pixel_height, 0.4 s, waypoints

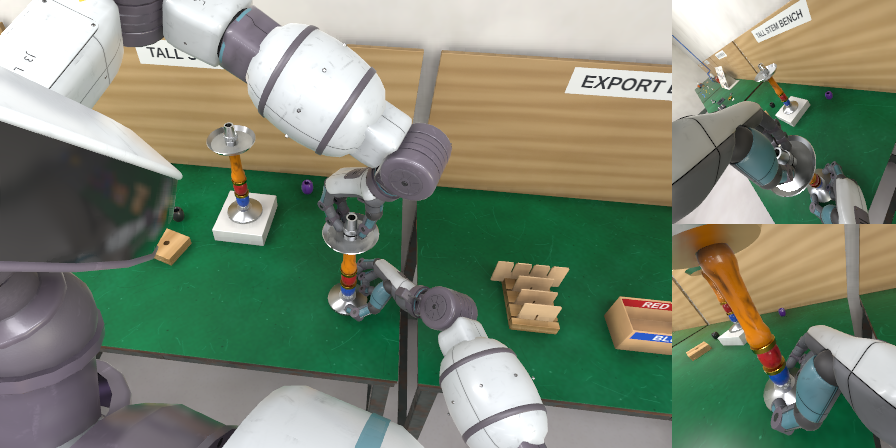R 39 844 579, -77 64 2, 2 -1 100, 38, tips 22 18 143, 22 98 144, 9 54 93. L 38 613 578, 1 100 0, 80 0 -60, 24, tips 21 -36 154, 33 -81 155, 9 -81 155. Base. Camera 865, 1 73 69, 100 -1 0

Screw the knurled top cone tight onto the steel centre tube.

R348296013499500499498t496501500i498499500m500500500 L352224251500503500483t501491497i500504499m500505497 B500500499
